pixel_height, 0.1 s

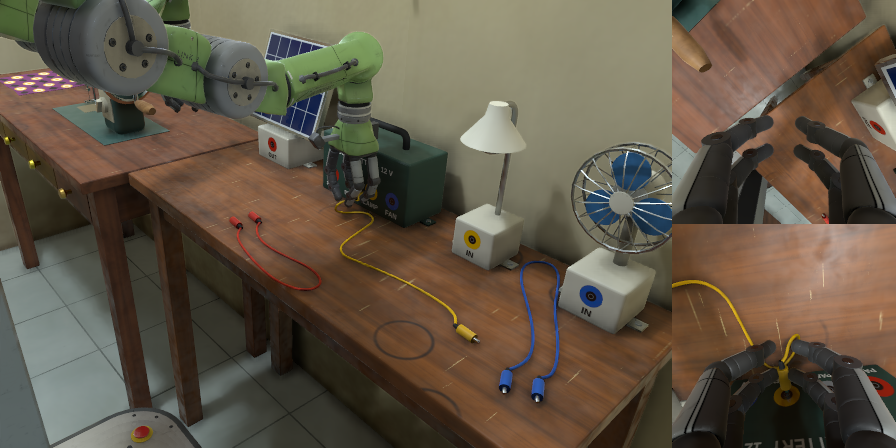R 40 470 994, 0 100 -1, -57 1 82, 16, tips 18 -16 146, 18 16 147, -18 11 146, -18 -14 147. L -327 387 1284, 3 100 5, 100 -3 4, 24, tips 18 20 147, 18 -20 147, -18 -20 147, -18 20 146. Base. Camera 522, 1 47 88, 100 -2 0

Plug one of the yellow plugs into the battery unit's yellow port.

R352193052500500500499t500500500i500500500m500490496r500511496 L186102135500500500501t500500500i500500501m500500501r500500501 B500500500
